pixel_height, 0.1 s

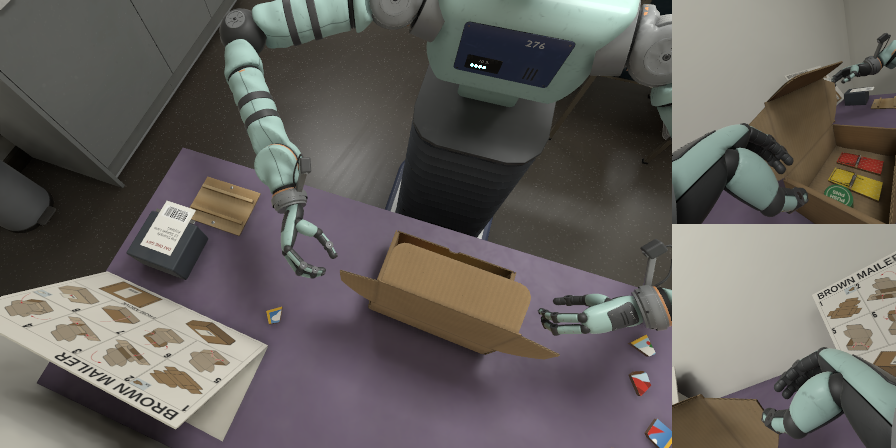R -55 650 218, 78 28 -55, -58 1 -82, 22, tips 13 23 104, 17 56 105, 3 58 105. L 327 682 139, -49 81 32, 78 25 58, 28, tips 13 -19 104, 18 -60 105, 4 -59 105. Base. Camera 850, -5 91 41, 100 6 0

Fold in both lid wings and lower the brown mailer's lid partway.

R325263199499500499506t500496501i500503500m500502500 L562315177516477512501t500500500 B500500500
